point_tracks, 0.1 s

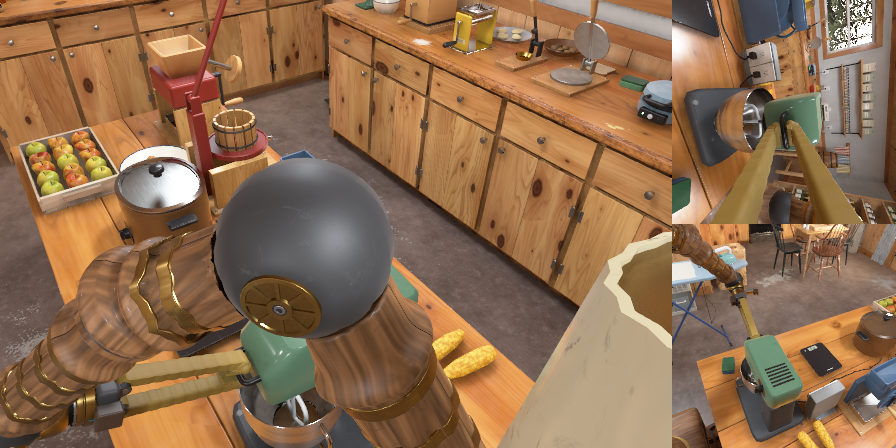R -168 242 860, 81 -2 59, 30 -84 -44, 8. Camera 1817, 0 -78 -62
0: (160.5, 383.8, 0.789)
1: (231.5, 375.3, 0.866)
2: (235.2, 363.1, 0.854)

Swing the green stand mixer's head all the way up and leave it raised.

0: (162.3, 368.7, 0.773)
1: (233.2, 363.5, 0.852)
2: (236.8, 354.2, 0.844)
